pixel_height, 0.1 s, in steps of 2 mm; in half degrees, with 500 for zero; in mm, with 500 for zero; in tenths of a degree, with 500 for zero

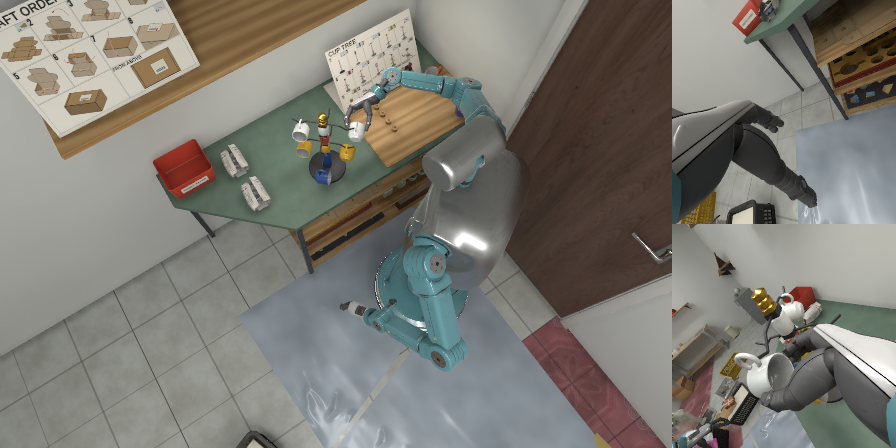R 30 1503 961, -12 32 -94, -94 26 21, 50, tips 16 12 125, 23 78 126, 7 77 125. L 26 1852 339, 0 100 0, 89 0 -46, 96, tips 15 12 123, 21 -106 124, 4 -106 125. Base. Camera 2586, -3 93 36, 100 3 0

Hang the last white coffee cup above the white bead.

R353128536499500501485t500517498i499490499m500493498 L357312367i500500500m500500500
